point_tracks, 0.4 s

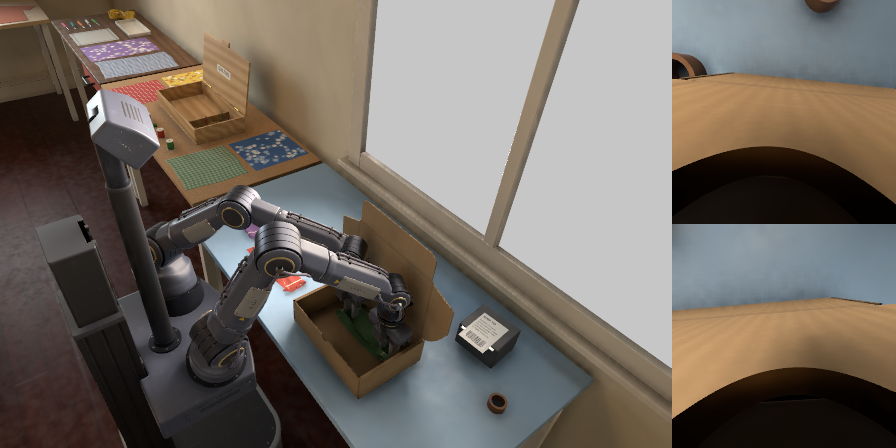R 136 327 1270, 1 76 65, 58 53 -62, 26. L 44 242 1370, 0 76 66, 58 53 -62, 26. Base. Camera 1070, 3 -78 -63
0: (389.7, 318.6, 1.192)
1: (381.1, 341.2, 1.284)
2: (392.4, 353.2, 1.256)
10: (351.1, 279.4, 1.292)
11: (355.3, 313.2, 1.356)
12: (345.6, 302.9, 1.385)
base: (0.000, 0.000, 0.000)

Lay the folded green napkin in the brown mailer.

0: (389.4, 319.6, 1.195)
1: (380.8, 342.1, 1.287)
2: (392.1, 354.0, 1.259)
10: (350.9, 280.7, 1.295)
11: (355.1, 314.4, 1.360)
12: (345.5, 304.1, 1.388)
